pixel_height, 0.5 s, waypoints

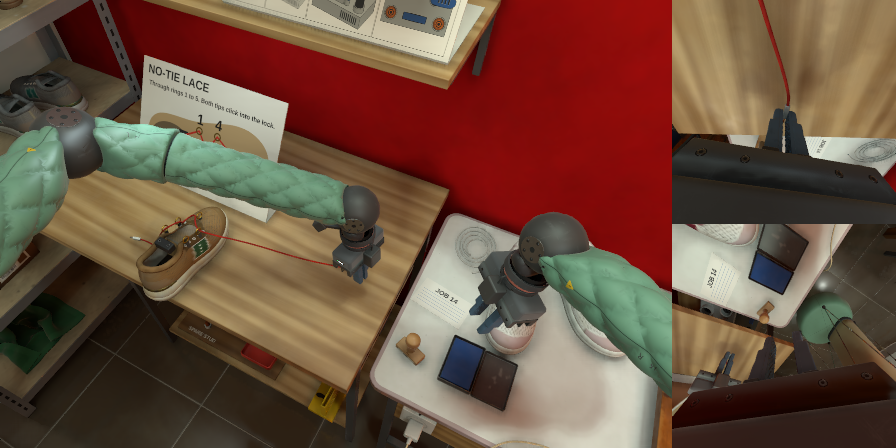R 242 732 371, -26 97 -5, 21 0 -98, 24. L 47 875 547, 7 100 -6, 65 0 76, 6. Base. Camera 928, -1 79 62, 100 1 0

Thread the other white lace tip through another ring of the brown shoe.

R480318196 L389282044500500500501 B500500500
